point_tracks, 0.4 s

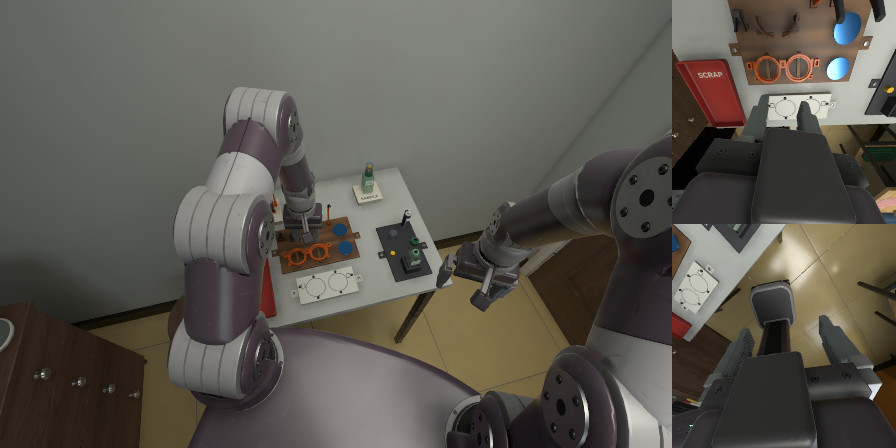R 264 126 659, -1 55 84, 96 24 -15, 94. L -82 34 907, 1 56 83, 100 -2 0, 42. Base. Camera 931, 0 -55 -84
0: (489.8, 258.3, 0.558)
1: (437.4, 277.9, 0.667)
2: (495.1, 293.4, 0.650)
10: (301.4, 209.7, 0.807)
11: (316.5, 235.2, 0.907)
12: (294.1, 235.5, 0.906)
base: (0.000, 0.000, 0.000)

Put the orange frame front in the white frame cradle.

0: (491.4, 258.6, 0.558)
1: (439.1, 278.5, 0.667)
2: (497.0, 293.8, 0.649)
10: (301.9, 225.1, 0.887)
11: (315.0, 244.7, 0.992)
12: (295.5, 248.7, 0.984)
